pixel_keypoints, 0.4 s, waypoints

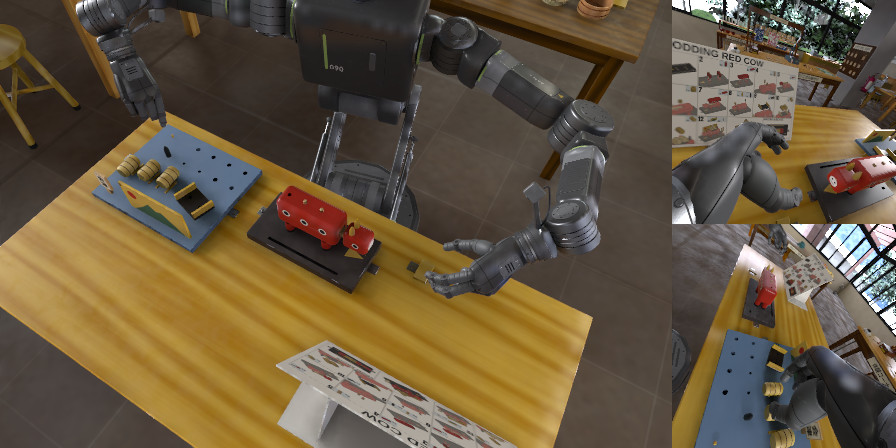R -402 -245 1055, -1 56 83, 54 70 -47, 19, tips 15 23 125, 15 71 126, 6 43 74, -10 40 66, -22 39 59. L 193 70 850, -69 -1 72, 50 -73 47, 58, tips 15 -10 124, 24 -83 125, 6 -83 125, -10 -40 66, -22 -39 60. Base. Camera 900, 1 -55 -83

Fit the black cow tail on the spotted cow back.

R309311576322359571328377568t500500500i500500500m500500500r500500500l500500499 L667563499612532500596581500t500499500i500500500m500500500r500501499l500501500 B501500500
